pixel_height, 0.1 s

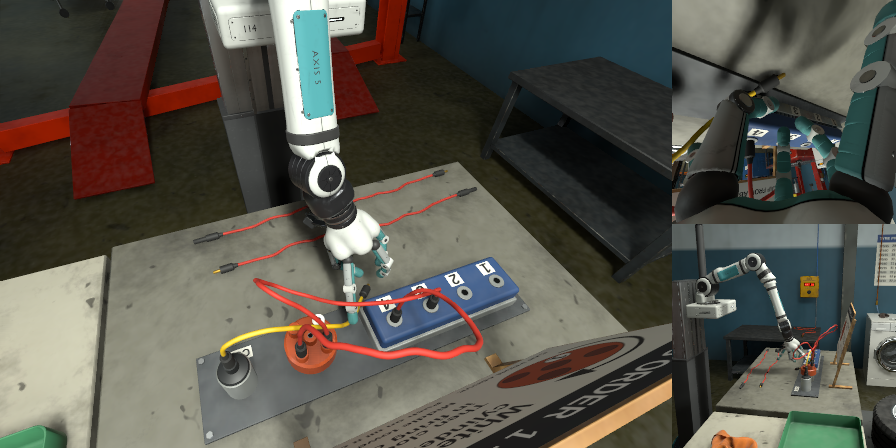R 81 550 368, 41 91 -9, 91 -41 5, 31, tips 0 -23 147, 112 -36 130, 13 19 147, -14 19 146, -113 -37 129. Base. Camera 637, 2 75 66, 100 -2 0

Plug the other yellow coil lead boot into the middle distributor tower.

R366274076499501500501i501500499m500500500r500500500l500500500 B500500500
